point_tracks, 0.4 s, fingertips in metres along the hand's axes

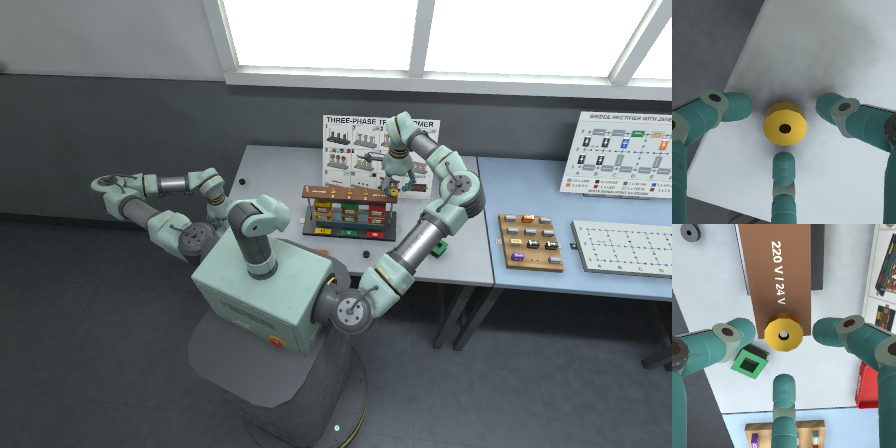R 189 -121 1257, 4 59 81, 65 -63 43, 46, tips 0 -31 147, 27 16 147, -27 16 146. L -401 5 1443, 3 59 81, 59 -66 46, 50, tips 0 33 146, 29 -16 146, -29 -17 146. Base. Camera 1175, -3 -59 -81
0: (396.7, 158.7, 1.160)
1: (387.2, 191.5, 1.243)
2: (399.3, 179.6, 1.271)
3 thumb: (0.000, -0.031, 0.147)
4 index: (0.027, 0.016, 0.147)
5 middle: (-0.027, 0.016, 0.146)
10: (218.1, 203.9, 1.346)
11: (233.8, 218.0, 1.459)
12: (220.2, 230.6, 1.426)
13 thumb: (0.000, 0.033, 0.146)
14 index: (0.029, -0.016, 0.146)
15 middle: (-0.029, -0.017, 0.146)
base: (0.000, 0.000, 0.000)

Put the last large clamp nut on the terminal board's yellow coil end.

0: (396.8, 158.8, 1.160)
1: (387.3, 191.6, 1.243)
2: (399.4, 179.6, 1.271)
10: (218.5, 204.8, 1.349)
11: (232.0, 220.8, 1.457)
12: (223.0, 229.1, 1.436)
13 thumb: (0.000, 0.023, 0.145)
14 index: (0.020, -0.011, 0.145)
15 middle: (-0.019, -0.011, 0.146)
